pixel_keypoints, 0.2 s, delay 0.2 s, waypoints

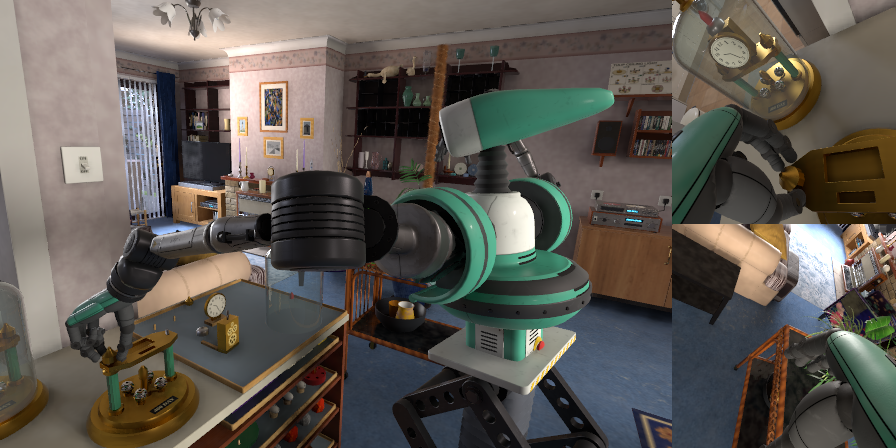R 397 -221 1259, -3 97 23, -67 -18 72, 96, tips 15 -12 123, 21 106 124, 4 106 125, -13 107 122, -28 104 102. L -390 221 637, -3 97 22, 99 5 -9, 25, tips 15 -26 125, 24 -67 125, 6 -66 125, -10 -40 66, -22 -39 59. Base. Camera 1332, 4 -97 -22

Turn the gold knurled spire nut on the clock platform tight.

R618348499630404499600401500t500500500 L267594501286687517263694484t500494500i500506500m500506500r500500500l500500500 B500501500
